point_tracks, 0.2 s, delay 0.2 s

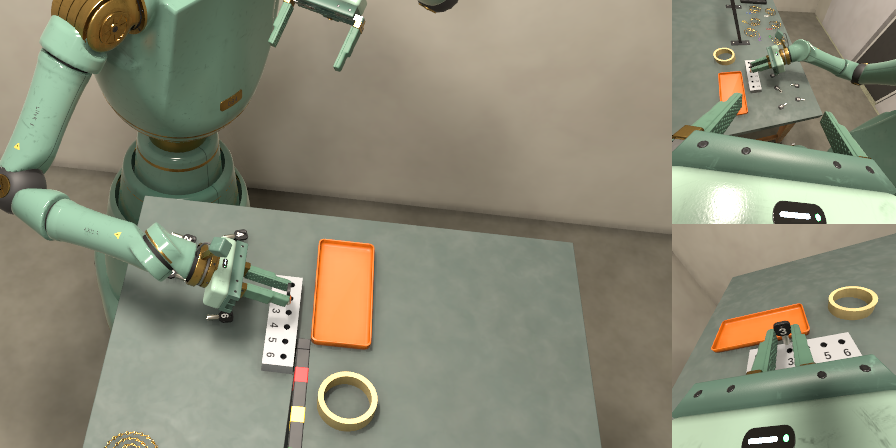R -88 110 1577, 91 32 28, -6 75 -66, 21. L -48 -287 1612, -41 91 -10, -90 -38 24, 110. Camera 1346, 11 -65 -75
0: (210.9, 268.3, 1.544)
1: (281.8, 281.0, 1.591)
2: (279.4, 301.0, 1.564)
10: (335.4, -14.3, 1.624)
11: (271.3, 36.7, 1.627)
12: (341.1, 63.0, 1.597)

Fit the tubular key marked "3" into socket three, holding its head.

0: (216.5, 271.5, 1.551)
1: (285.9, 289.8, 1.592)
2: (284.8, 299.5, 1.579)
10: (335.2, -14.4, 1.624)
11: (271.0, 36.5, 1.627)
12: (340.8, 62.9, 1.597)
